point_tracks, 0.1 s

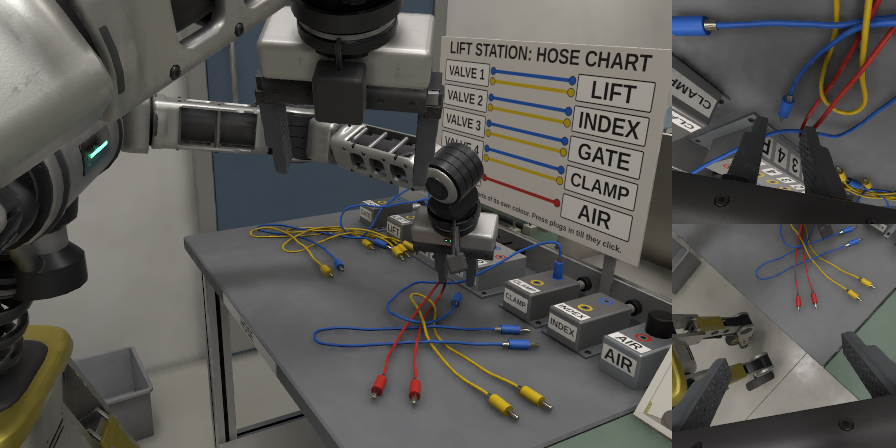R 12 -50 483, 4 63 77, 99 10 -13, 100. L 181 77 908, 17 67 72, -93 -12 34, 30. Base. Camera 431, 0 -94 -33
0: (346.3, 27.4, 0.390)
1: (276.3, 153.5, 0.490)
2: (425.3, 166.9, 0.475)
10: (453.3, 220.0, 0.822)
11: (439.3, 271.7, 0.916)
12: (472.8, 276.6, 0.899)
base: (0.000, 0.000, 0.000)

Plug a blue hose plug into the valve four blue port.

0: (346.4, 27.0, 0.390)
1: (276.4, 153.2, 0.490)
2: (425.4, 166.6, 0.475)
10: (453.0, 228.8, 0.826)
11: (439.2, 279.3, 0.921)
12: (472.5, 284.3, 0.904)
